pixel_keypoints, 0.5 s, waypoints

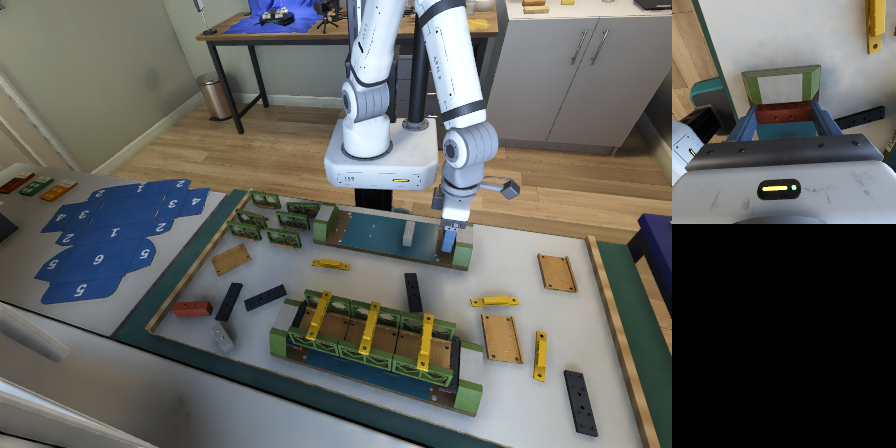R 250 19 695, 9 69 72, -30 71 -64, 73. Camera 599, -10 -69 -72

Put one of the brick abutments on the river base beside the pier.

R620461522612500514609541524
